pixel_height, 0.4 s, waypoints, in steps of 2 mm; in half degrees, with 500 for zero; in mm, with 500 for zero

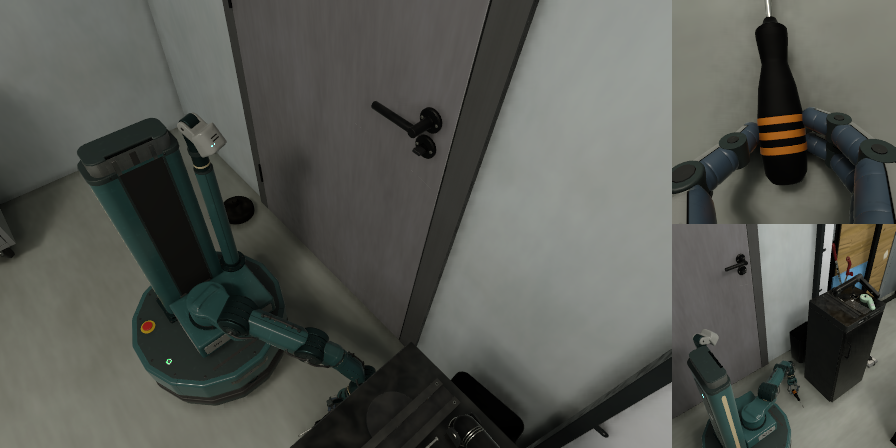R 0 1570 445, -45 87 -21, -43 0 90, 25, tips 0 -21 122, 10 18 123, -10 19 123. Camera 1594, 0 77 64, 100 0 0

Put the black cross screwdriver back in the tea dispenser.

R334406046500500500485t500523490i500481493m500481493
